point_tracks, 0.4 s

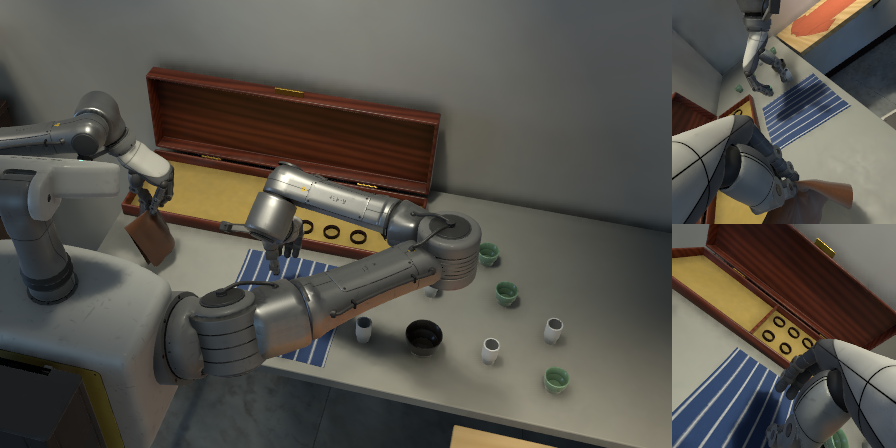R -117 74 1666, -4 75 66, 23 -63 74, 38, tips 14 23 134, 25 78 136, 6 78 135, -11 78 132. L -387 -39 1706, -12 68 72, -98 -21 3, 0, tips 17 -43 134, 26 -55 136, 5 -51 136, -11 -51 131. Base. Camera 1382, 2 -70 -72
0: (277.7, 214.5, 1.587)
1: (274.0, 268.3, 1.645)
2: (282.0, 249.5, 1.688)
3: (0.014, 0.023, 0.134)
4: (0.025, 0.078, 0.136)
5: (0.006, 0.078, 0.135)
6: (-0.011, 0.078, 0.132)
10: (148.8, 162.9, 1.619)
11: (146.7, 203.7, 1.706)
12: (155.9, 205.6, 1.705)
13: (0.017, -0.043, 0.134)
14: (0.026, -0.055, 0.136)
15: (0.005, -0.051, 0.136)
16: (-0.011, -0.051, 0.131)
base: (0.000, 0.000, 0.000)

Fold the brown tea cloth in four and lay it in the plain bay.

0: (277.7, 214.5, 1.587)
1: (273.9, 268.4, 1.644)
2: (282.1, 249.4, 1.688)
10: (147.8, 154.2, 1.612)
11: (144.1, 194.8, 1.700)
12: (153.3, 197.1, 1.700)
13: (0.022, -0.079, 0.116)
14: (0.019, -0.031, 0.125)
15: (0.005, -0.040, 0.129)
